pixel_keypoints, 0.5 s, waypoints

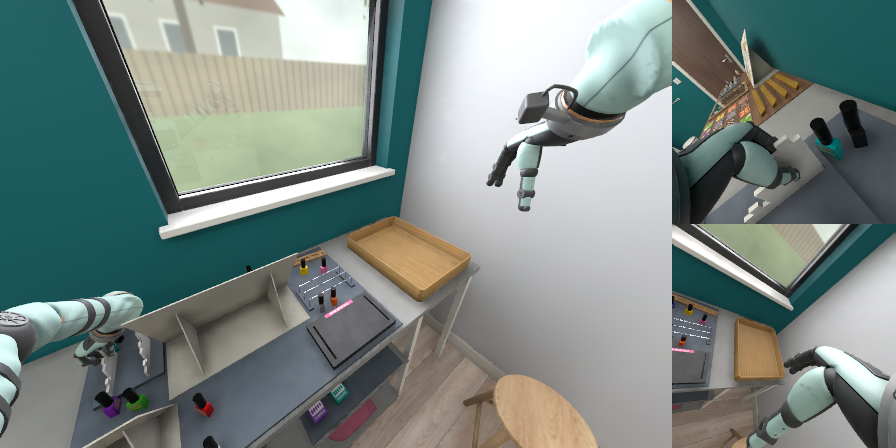R 274 -53 358, 1 86 51, 16 -50 85, 81, tips 13 -10 103, 18 89 104, 3 90 105. L -642 366 625, -11 76 64, 81 -31 50, 2, tips 13 -31 105, 18 -46 106, 3 -46 105. Base. Head 9 27. Camera 697, -1 -86 -51

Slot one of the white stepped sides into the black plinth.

R704324498688470497656434498 L240659482271686482265690488t499489496i499504498m501505496 B500500500
